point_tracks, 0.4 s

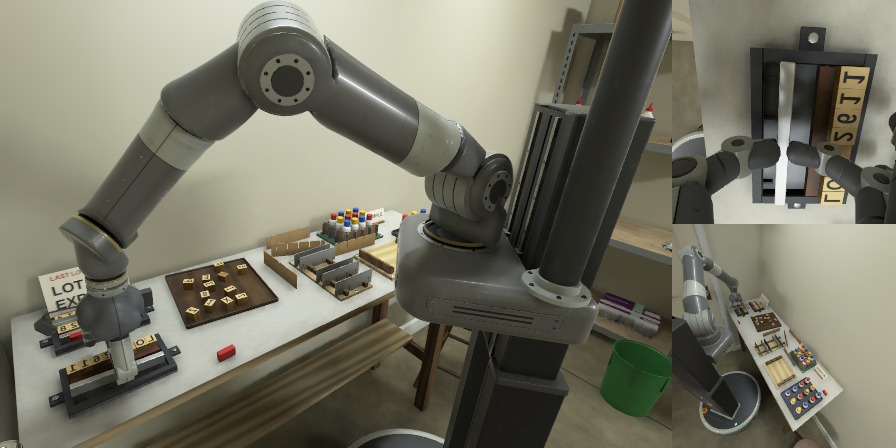R -400 267 683, -12 91 39, -64 -37 68, 5, tips 0 -16 158, 30 107 170, 0 12 160, -30 105 171. Base. Camera 571, 6 -92 -39
0: (111.4, 313.8, 0.636)
1: (120.8, 371.1, 0.675)
2: (117.5, 362.7, 0.691)
3: (0.000, -0.016, 0.158)
4: (0.030, 0.107, 0.170)
5: (0.000, 0.012, 0.160)
6: (-0.030, 0.105, 0.171)
base: (0.000, 0.000, 0.000)

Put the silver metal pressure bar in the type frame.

0: (110.5, 314.5, 0.637)
1: (121.7, 370.3, 0.678)
2: (119.0, 363.5, 0.692)
3: (0.000, -0.013, 0.156)
4: (0.030, 0.106, 0.171)
5: (0.000, 0.008, 0.158)
6: (-0.030, 0.106, 0.171)
